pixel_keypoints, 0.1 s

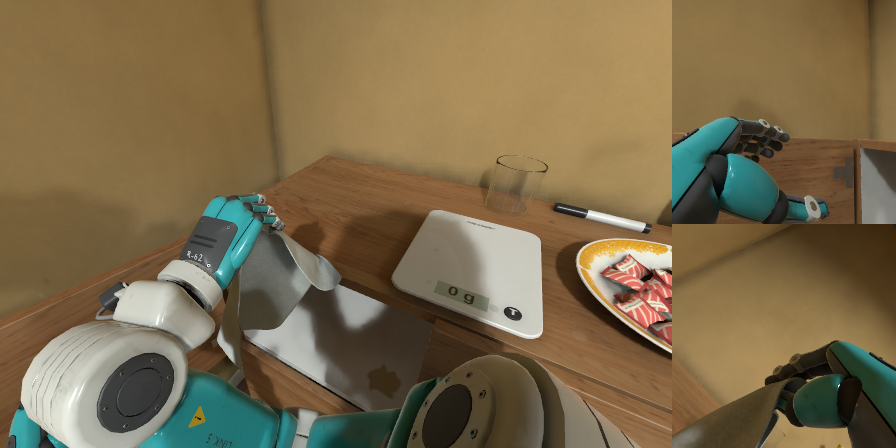R -79 -1 291, 30 -6 95, 17 -98 -11, 0, tips 10 30 80, 15 35 82, 2 36 82, -8 31 80, -19 33 72. L -241 159 300, 30 -33 89, 71 70 2, 50, tips 10 -1 82, 14 -61 83, 3 -61 83, -8 -61 80, -19 -62 71. Head -60 33. Camera 1079, 0 -84 -55

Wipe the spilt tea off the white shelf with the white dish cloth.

R312513500t502511495i499493497m500497499r500500500l501499500 L112899500291759500245693500t500500500i500501501m500500500r500499500l500500501
